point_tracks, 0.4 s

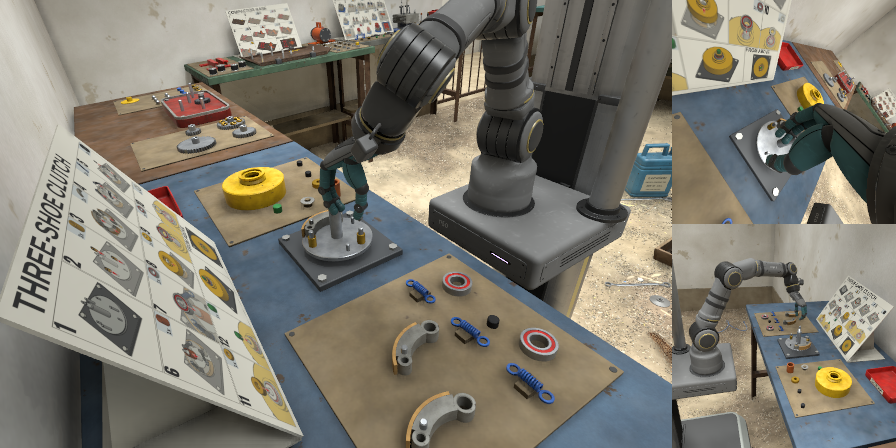R 15 -21 550, 10 87 49, -71 -28 64, 26, tips 12 20 104, 20 59 105, 5 59 106. Base. Camera 405, -8 -84 -54
0: (337.5, 123.7, 0.492)
1: (358.3, 212.5, 0.536)
2: (334.3, 204.2, 0.565)
3: (0.012, 0.020, 0.104)
4: (0.020, 0.059, 0.105)
5: (0.005, 0.059, 0.106)
base: (0.000, 0.000, 0.000)

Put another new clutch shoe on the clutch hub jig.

0: (378.6, 184.6, 0.429)
1: (401.2, 278.4, 0.474)
2: (370.6, 266.4, 0.503)
3: (0.012, 0.020, 0.105)
